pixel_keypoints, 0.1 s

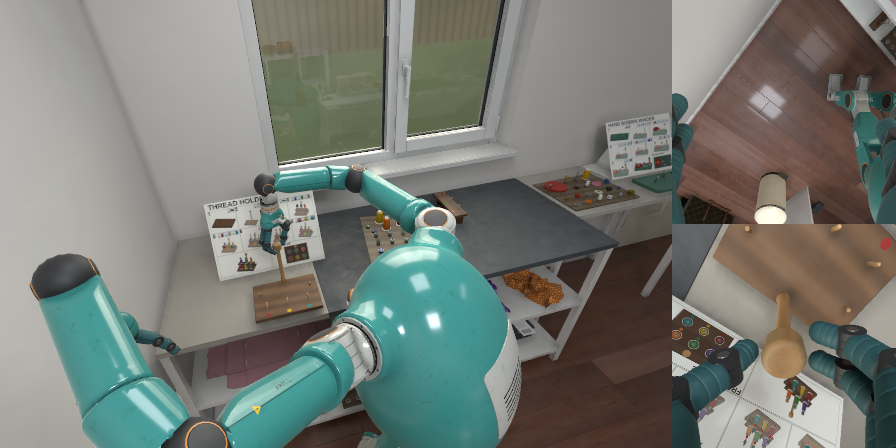R -203 75 1165, 5 83 55, -58 47 -66, 35, tips 0 -27 145, 12 25 147, -12 25 147. L -353 270 591, 6 83 56, 60 -48 65, 126, tips 0 75 145, 12 -74 147, -12 -74 147. Base. Camera 892, -6 -83 -56

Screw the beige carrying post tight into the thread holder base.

R435487500443523507438540492t500500500i500500500m500500500 L269663500 B500500500
